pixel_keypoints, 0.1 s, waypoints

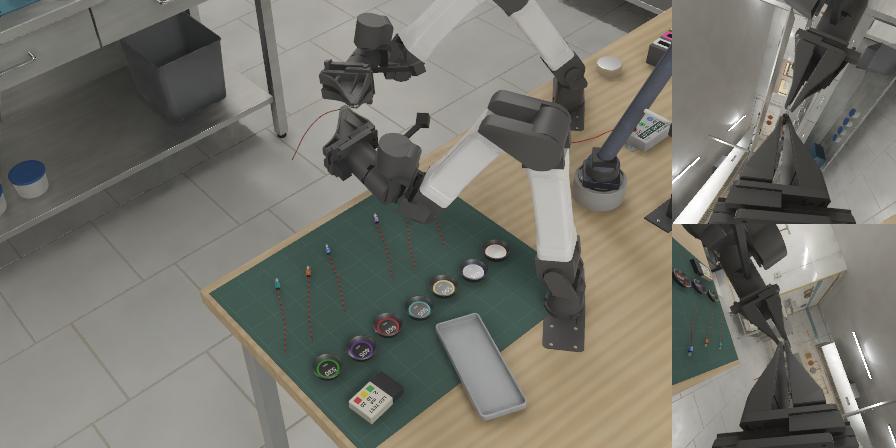R 36 -222 1584, -35 58 -74, -13 -81 -57, 4. L 20 -203 1568, -59 -65 47, 5 55 84, 7. Camera 1187, -7 -72 -69

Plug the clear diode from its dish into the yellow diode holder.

R538274500518325499517312501 L552392500511337499511326502
